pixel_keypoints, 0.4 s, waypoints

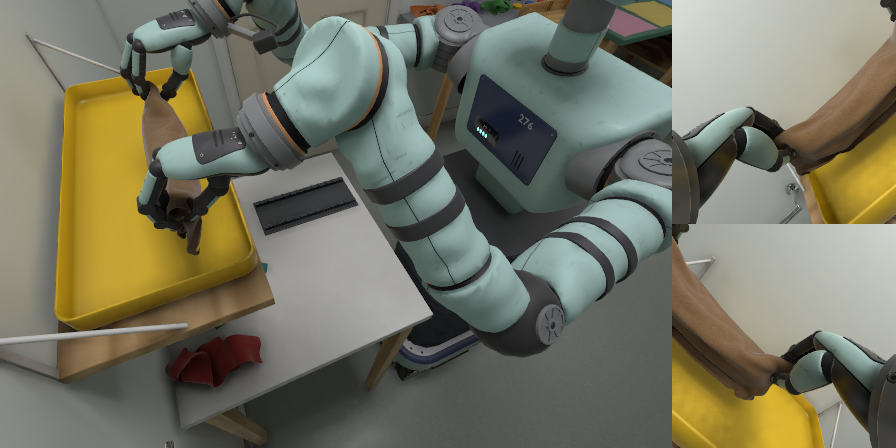R -238 -168 446, -40 69 61, -79 8 -61, 1, tips 14 34 103, 18 48 105, 3 49 105. L -150 -9 332, -42 65 64, 84 1 54, 0, tips 13 -36 102, 18 -48 104, 3 -48 104. Base. Camera 709, 3 -59 -80

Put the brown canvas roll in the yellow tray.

R288206512290346500275342505t501508497i499495498m500498499 L308390517310530508281530499t501496499i500504499m500500500
